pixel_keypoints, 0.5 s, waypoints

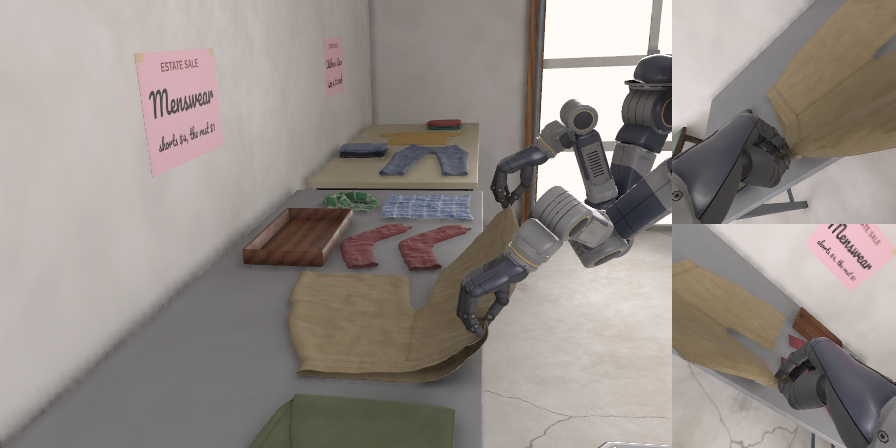R 398 -49 1387, -7 94 32, -97 -13 19, 0, tips 13 49 121, 21 57 126, 2 58 125, -12 51 122, -28 53 109. L 257 174 1045, 5 95 29, 97 2 -23, 0, tips 14 -49 120, 19 -61 125, 3 -57 124, -12 -54 122, -28 -56 109. Base. Camera 1357, -5 -95 -30

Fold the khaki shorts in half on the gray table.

R659364499653442499644440499t508532479i498475488m503487494r500501500l500500500 L643535499t506471481i501526488m501510495r500500500l500500500
